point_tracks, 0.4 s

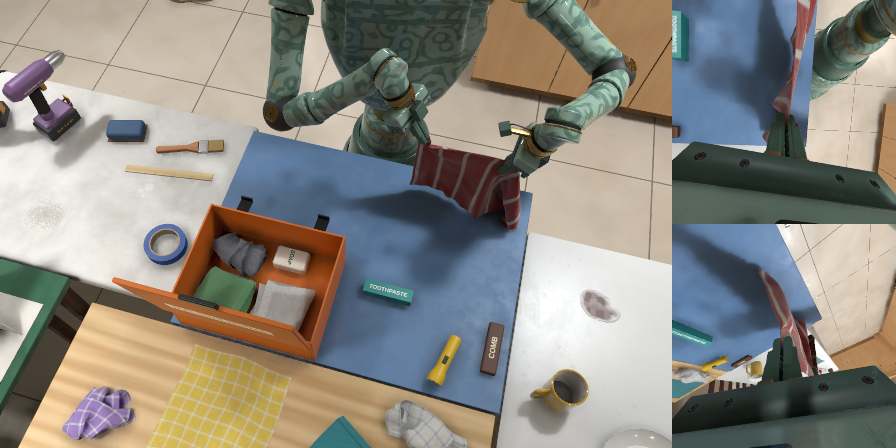R 205 -204 1391, 48 58 66, 59 -77 26, 2. L 387 -131 1364, -31 31 90, 42 -80 43, 2. Base. Camera 1368, -2 -48 -88
0: (401.7, 99.6, 1.312)
1: (419.6, 139.8, 1.388)
2: (424.7, 133.0, 1.394)
10: (534.6, 144.0, 1.256)
11: (503.9, 162.8, 1.369)
12: (501.1, 170.0, 1.359)
base: (0.000, 0.000, 0.000)

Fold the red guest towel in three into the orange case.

0: (399.4, 114.6, 1.333)
1: (416.7, 152.7, 1.411)
2: (422.0, 146.7, 1.415)
10: (529.2, 157.3, 1.276)
11: (500.4, 175.3, 1.389)
12: (497.4, 183.1, 1.379)
